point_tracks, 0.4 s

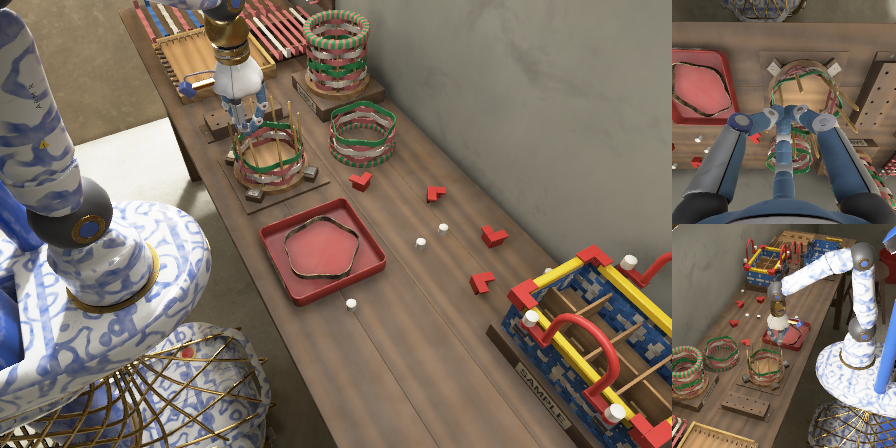R -171 -189 900, 1 63 78, 2 -78 63, 0, tips 0 -7 147, 6 4 148, -7 3 148. Base. Camera 757, -1 -63 -77
0: (235.1, 70.6, 0.807)
1: (245.6, 128.7, 0.894)
2: (247.1, 122.0, 0.906)
3: (0.000, -0.007, 0.147)
4: (0.006, 0.004, 0.148)
5: (-0.007, 0.003, 0.148)
base: (0.000, 0.000, 0.000)

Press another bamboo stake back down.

0: (234.4, 71.5, 0.805)
1: (244.8, 129.9, 0.892)
2: (246.3, 123.3, 0.904)
3: (0.000, -0.004, 0.145)
4: (0.000, 0.000, 0.144)
5: (0.001, 0.000, 0.145)
